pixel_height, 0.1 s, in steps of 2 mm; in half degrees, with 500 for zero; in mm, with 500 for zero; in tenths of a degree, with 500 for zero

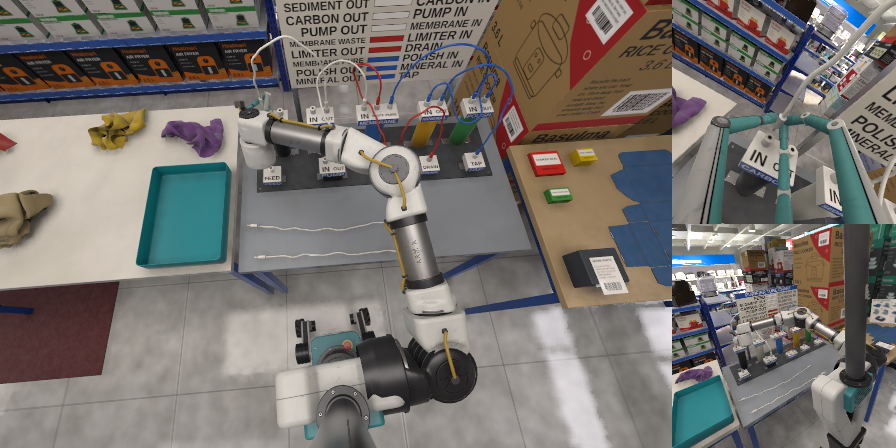R -235 704 698, -13 36 93, 99 1 13, 6, tips 0 -16 199, 5 2 197, -5 3 197. Base. Camera 1738, 0 93 36, 100 0 0

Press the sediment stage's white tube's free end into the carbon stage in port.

R263100517500500500512t500528488i491481492m509480492 B500500500
